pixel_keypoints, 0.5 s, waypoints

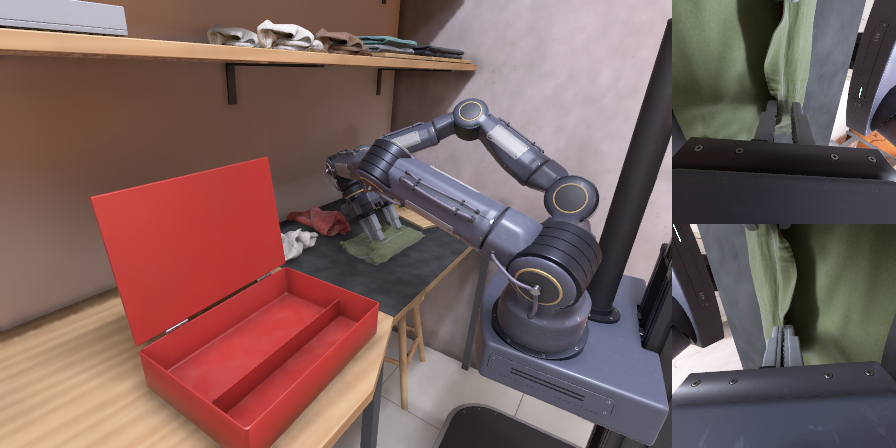R 179 3 1132, 40 92 -5, -65 32 69, 2. L 112 37 1047, 43 90 -1, 63 -31 -72, 17. Base. Camera 471, 2 -93 -38

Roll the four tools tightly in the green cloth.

R544445496564498494549505516 L522458497544517501529521513 B500500500
